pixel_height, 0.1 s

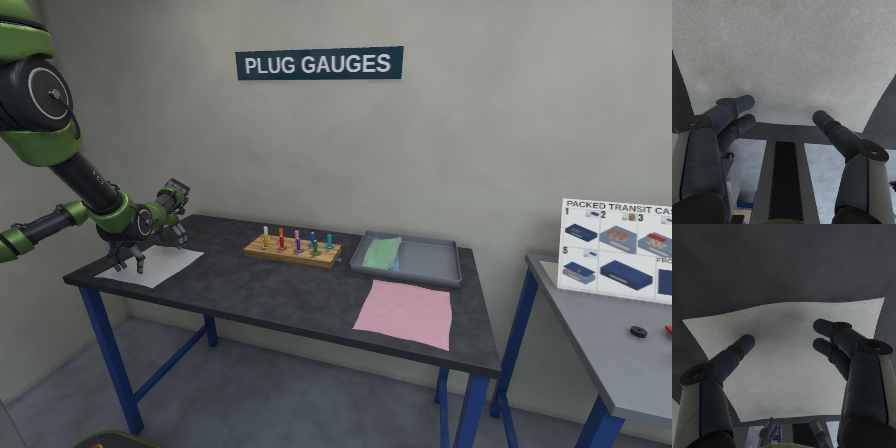R -651 549 1126, 1 100 -1, 96 -1 -28, 64, tips 0 -41 146, 12 40 147, -12 40 146. L -706 549 936, -1 100 0, 96 1 -28, 63, tips 0 41 145, 12 -40 147, -12 -39 146. Base. Camera 577, 0 38 93, 100 -1 0

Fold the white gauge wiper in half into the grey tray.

R173246011500500500501t500500500i500501500m500500500 L130271012500500500501t500501500i500499500m500500500 B500500500
